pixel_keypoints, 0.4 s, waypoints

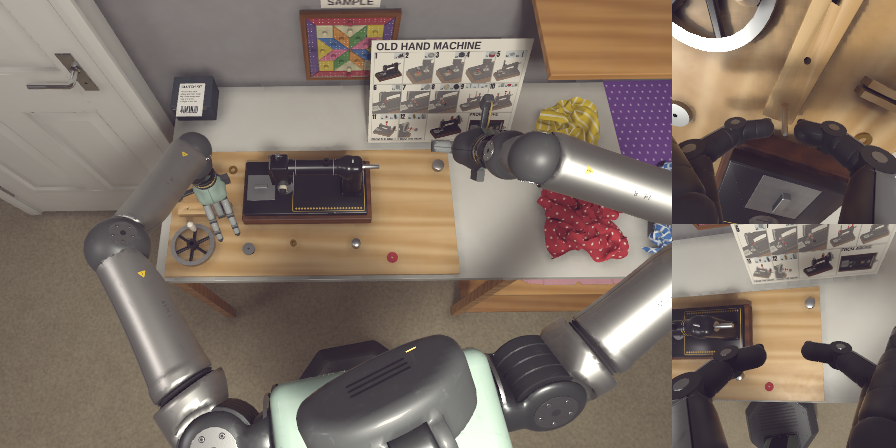R 252 -165 932, -9 -24 97, 100 -1 9, 28, tips 0 -24 129, 23 99 133, 0 22 131, -23 101 131. L -317 -57 1226, 0 35 94, -34 -88 33, 16, tips 0 18 129, 23 -103 129, 0 -16 130, -23 -103 129. Base. Camera 1199, -1 -34 -94

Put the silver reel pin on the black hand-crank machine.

R642387500t500500500i500504496m500499500r500502498 L373441504383462503385475505t500496500i500500500m500503500r500500500 B500500500
